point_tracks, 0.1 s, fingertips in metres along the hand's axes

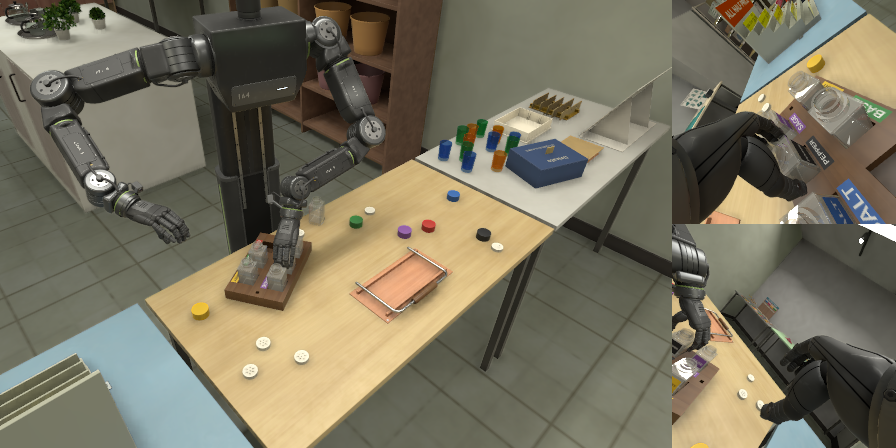R -383 31 1115, 45 80 40, 82 -20 -54, 55, tips 13 6 105, 18 73 106, 3 73 105, -10 73 102, -23 75 92. L -147 95 1333, 3 80 60, 29 -58 76, 55, tips 12 -5 105, 18 -73 105, 4 -73 105, -11 -73 102, -23 -75 92. Base. Camera 970, 2 -79 -61
0: (143.7, 194.7, 1.068)
1: (164.7, 239.0, 1.135)
2: (184.7, 233.3, 1.095)
3 thumb: (0.013, 0.006, 0.105)
4 index: (0.018, 0.073, 0.106)
5 middle: (0.003, 0.073, 0.105)
6 ring: (-0.010, 0.073, 0.102)
7 little: (-0.023, 0.075, 0.092)
10: (279.0, 222.6, 1.261)
11: (288.3, 248.1, 1.362)
12: (278.4, 264.9, 1.305)
13 thumb: (0.012, -0.005, 0.105)
14 index: (0.018, -0.073, 0.105)
15 middle: (0.004, -0.073, 0.105)
16 ring: (-0.011, -0.073, 0.102)
17 little: (-0.023, -0.075, 0.092)
base: (0.000, 0.000, 0.000)

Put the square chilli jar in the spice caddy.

0: (143.7, 194.7, 1.068)
1: (164.7, 239.0, 1.136)
2: (184.8, 233.2, 1.095)
10: (278.8, 220.9, 1.257)
11: (288.2, 246.6, 1.358)
12: (278.3, 263.3, 1.301)
13 thumb: (0.012, -0.006, 0.105)
15 middle: (0.004, -0.074, 0.105)
16 ring: (-0.011, -0.074, 0.102)
